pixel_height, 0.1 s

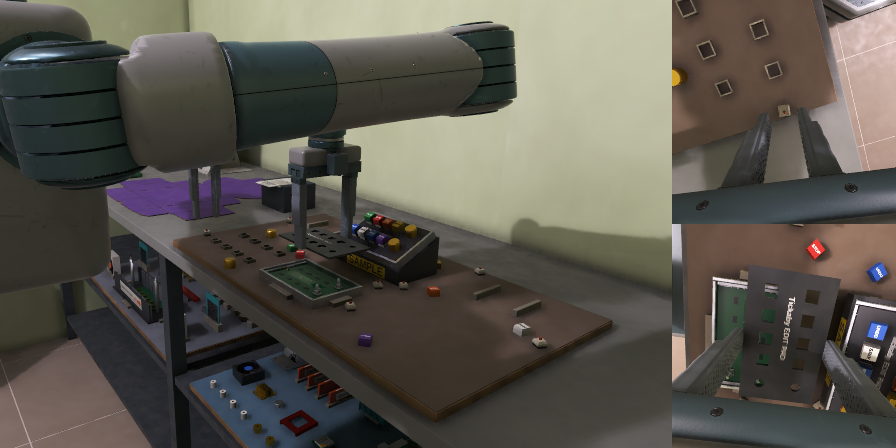R -14 303 965, 0 100 0, 79 0 62, 94. L -284 326 1197, 0 100 0, -89 0 -46, 32. Base. Camera 397, 1 28 96, 100 -3 0

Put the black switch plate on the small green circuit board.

R317243085500500500490 L205218054500499500500 B500500500
